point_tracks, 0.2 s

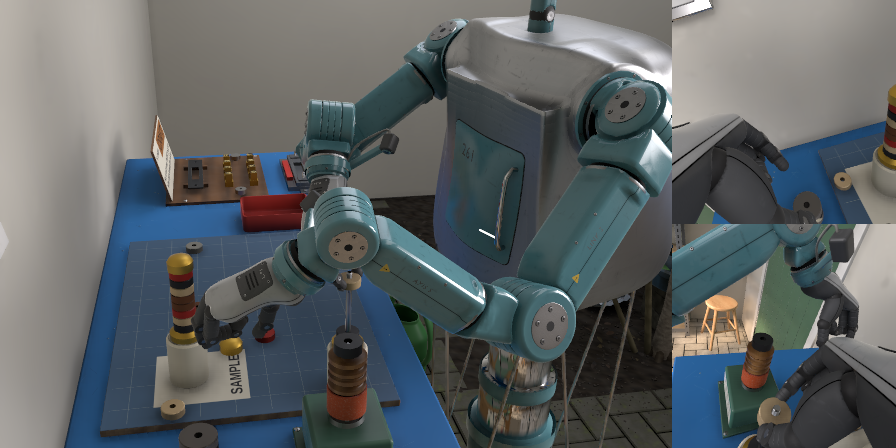R 16 70 1014, 34 92 19, -52 35 -78, 15, tips 16 25 124, 15 67 125, 7 45 63. L -126 136 905, -17 65 74, 92 -15 35, 31, tips 15 -15 124, 16 -78 125, 6 -43 74. Base. Camera 696, 1 -91 -42
0: (315.7, 192.6, 0.991)
1: (352.9, 268.9, 1.028)
2: (339.7, 279.4, 1.000)
3: (0.016, 0.025, 0.124)
4: (0.015, 0.067, 0.125)
5: (0.007, 0.045, 0.063)
10: (240.0, 275.3, 0.817)
11: (252.3, 330.0, 0.914)
12: (211.5, 338.6, 0.896)
13: (0.015, -0.015, 0.124)
14: (0.016, -0.078, 0.125)
15: (0.006, -0.043, 0.074)
base: (0.000, 0.000, 0.000)

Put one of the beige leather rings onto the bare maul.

0: (315.5, 215.6, 1.006)
1: (349.4, 292.3, 1.037)
2: (342.0, 298.6, 1.021)
3: (0.016, 0.040, 0.120)
4: (0.017, 0.052, 0.121)
10: (239.9, 275.5, 0.817)
11: (252.3, 330.2, 0.914)
12: (211.4, 338.8, 0.896)
